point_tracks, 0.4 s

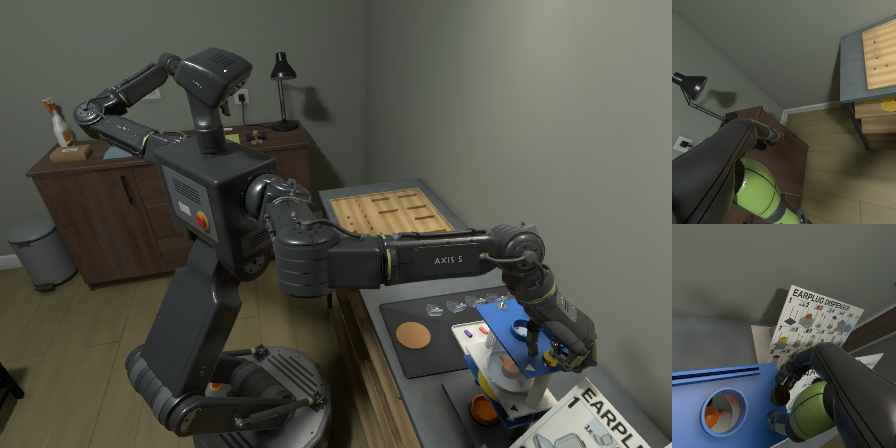R 354 217 636, 0 83 56, 89 26 -38, 33, tips 15 23 125, 24 71 126, 7 71 126, -10 40 64, -22 40 58. L -447 -392 1409, 3 84 55, -67 42 -61, 96, tips 15 12 123, 21 -106 124, 4 -106 125, -13 -107 122, -28 -104 102. Base. Camera 815, -3 -84 -55
0: (574.8, 302.7, 0.568)
1: (532.0, 348.2, 0.646)
2: (567.1, 360.5, 0.626)
3: (0.015, 0.023, 0.125)
4: (0.024, 0.071, 0.126)
5: (0.007, 0.071, 0.126)
6: (-0.010, 0.040, 0.064)
7: (-0.022, 0.040, 0.058)
10: (206.1, 81.9, 1.343)
11: (199.0, 120.0, 1.373)
12: (226.3, 112.0, 1.444)
13: (0.015, 0.012, 0.123)
14: (0.021, -0.106, 0.124)
15: (0.004, -0.106, 0.125)
16: (-0.013, -0.107, 0.122)
17: (-0.028, -0.104, 0.102)
base: (0.000, 0.000, 0.000)

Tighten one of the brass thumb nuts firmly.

0: (575.5, 304.3, 0.565)
1: (536.3, 358.9, 0.628)
2: (563.6, 352.0, 0.639)
6: (-0.010, 0.041, 0.066)
10: (206.1, 81.9, 1.343)
11: (199.0, 120.0, 1.373)
12: (226.4, 112.1, 1.444)
